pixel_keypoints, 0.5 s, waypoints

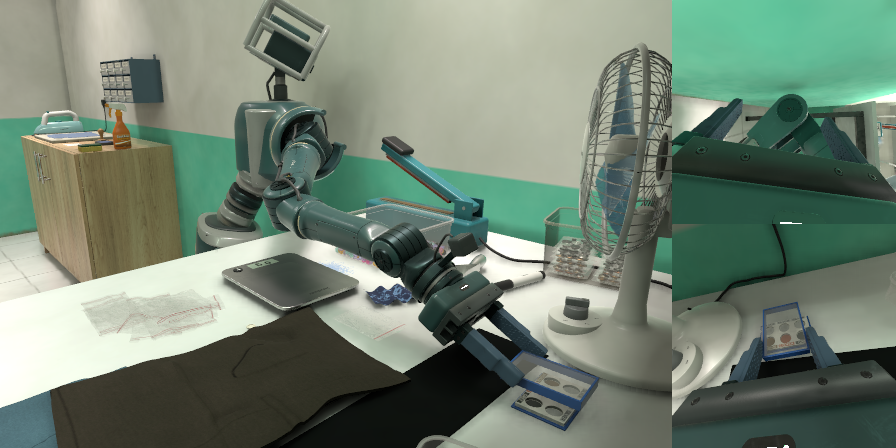R 223 163 582, 65 61 -45, -68 21 -70, 59. L -202 186 1864, 93 25 -25, 3 -76 -65, 110. Base. Camera 1103, -1 -96 -27

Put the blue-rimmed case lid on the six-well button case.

R613617506707692527665754481
